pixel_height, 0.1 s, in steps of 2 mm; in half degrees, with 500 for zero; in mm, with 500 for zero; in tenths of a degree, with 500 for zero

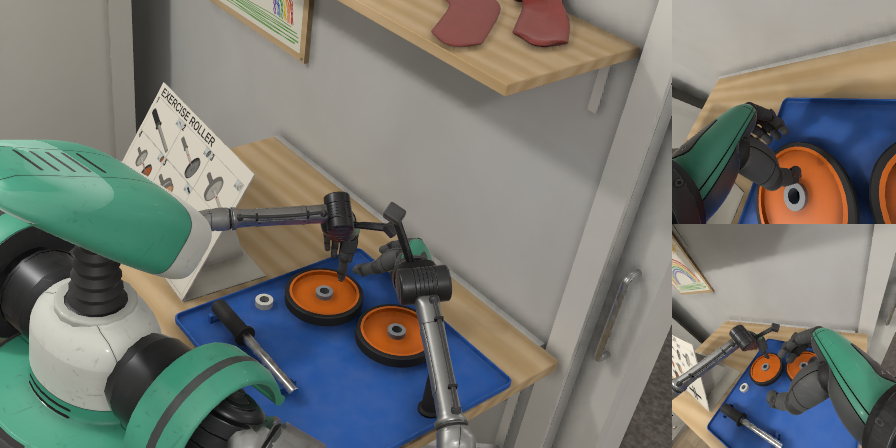R 145 827 1093, -58 61 55, 70 2 71, 50, tips 15 14 124, 24 79 125, 6 79 125, -10 40 66, -21 39 60. L 126 1082 1408, 0 100 -1, -17 -1 -99, 50, tips 15 -14 124, 21 -79 125, 4 -79 125, -12 -80 122, -28 -82 109. Base. Camera 2026, 6 57 82, 99 -10 0

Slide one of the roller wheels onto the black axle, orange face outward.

R374260599t500500500i500500500r500500500l501500500 L340262479500499500501t500500500i500500500r500500500l500500500 B500500500
